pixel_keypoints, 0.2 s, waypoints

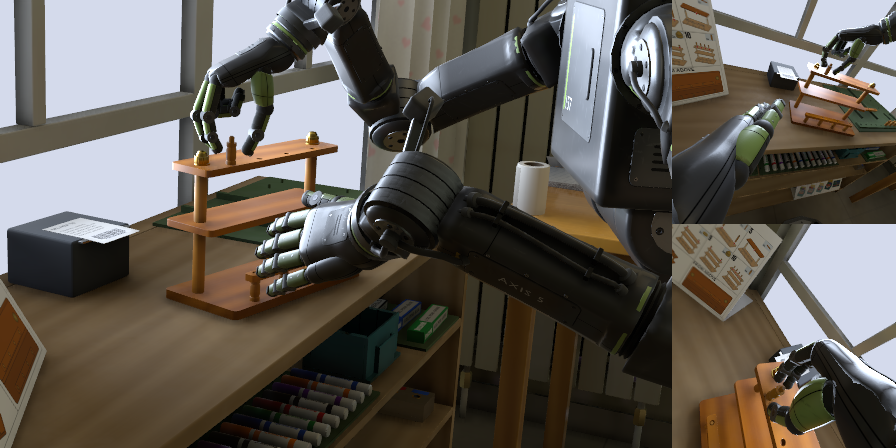R -130 -101 1364, -12 97 20, -97 -7 -24, 24, tips 16 27 125, 24 66 125, 7 66 126, -10 41 64, -22 40 58. L 31 34 1089, 31 38 87, 93 8 -37, 30, tips 56 -104 74, 27 -144 96, 4 -153 102, -18 -145 97, -40 -123 85. Base. Camera 469, 6 -96 -26

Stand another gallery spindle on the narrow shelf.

R408215499417361500380356499t499499500i499500500m500500500r500500502l500500501 L492479500553553500507546500t500500501i500499499m500500500r500499500l500500499 B500500500
